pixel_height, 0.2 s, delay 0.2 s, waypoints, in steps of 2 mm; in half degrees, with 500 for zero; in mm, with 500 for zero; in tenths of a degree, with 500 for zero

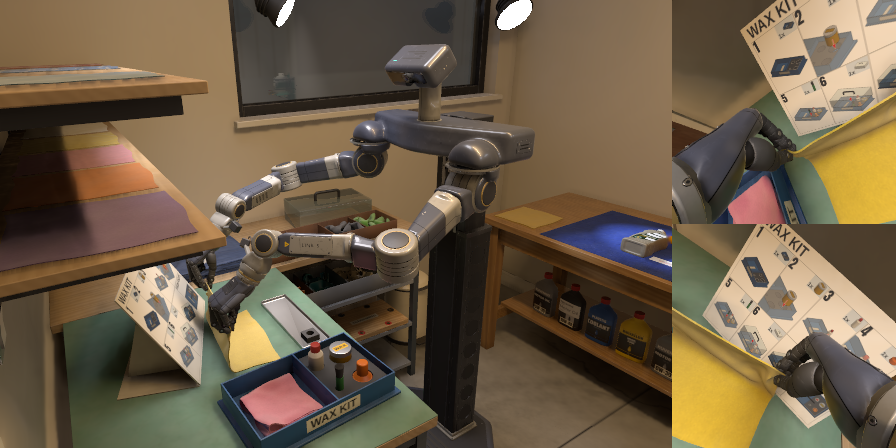R -390 631 1203, 7 99 -11, -85 0 -53, 0, tips 16 39 125, 23 50 125, 6 49 126, -10 43 56, -22 42 51. L -281 632 988, -4 100 8, 88 0 47, 0, tips 13 -40 125, 25 -47 125, 7 -50 125, -10 -43 56, -22 -42 51. Base. Camera 1576, -1 35 94, 100 3 0

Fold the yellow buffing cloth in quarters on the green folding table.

R203286470500500500500t502524490i497489495m499487493r500500500l501500500 L224327470500500501501t504475490i495509496m498510495r500500500l501501500 B500500500
